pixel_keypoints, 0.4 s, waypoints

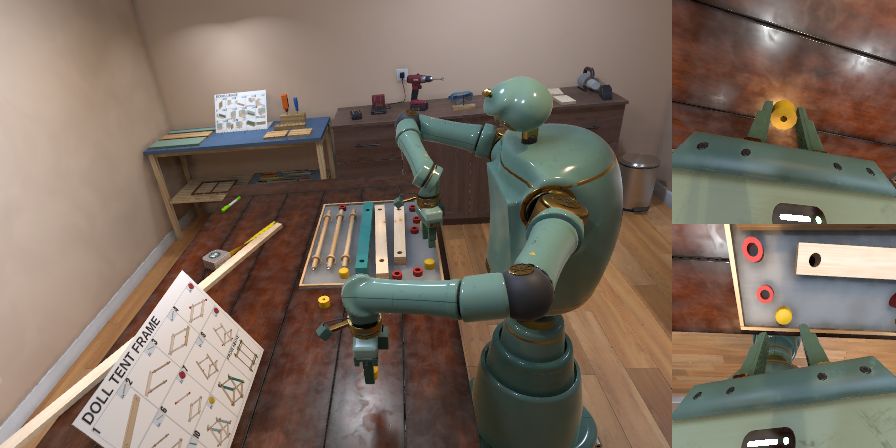R 281 46 1344, 12 87 48, -16 -46 87, 43. L 74 318 960, 12 87 49, 10 -50 86, 32. Base. Camera 825, -12 -87 -48

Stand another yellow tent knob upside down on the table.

R591490516595549516589533515 L528654501533711487532722515 B500500500
